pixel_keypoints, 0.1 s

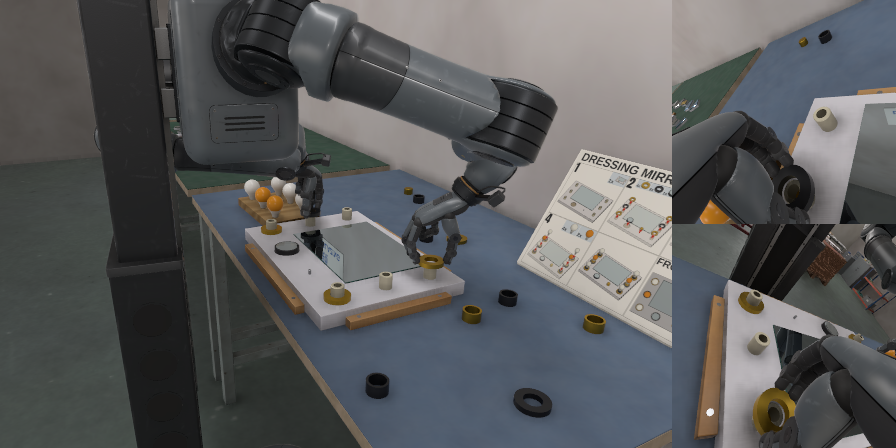R 189 65 1029, -2 93 37, -99 -7 12, 44, tips 16 13 123, 26 74 125, 6 73 124, -14 42 56. L -63 -42 1298, 0 93 36, -26 35 -90, 44, tips 17 -12 124, 26 -73 125, 6 -72 125, -13 -42 57. Base. Camera 507, 1 -93 -36

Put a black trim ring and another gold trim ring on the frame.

R597468503604553504579551502t501514498i499491498m500494498r500500500 L474409503472483508477473498t501485499i499507499m500507498r500500500 B500500500
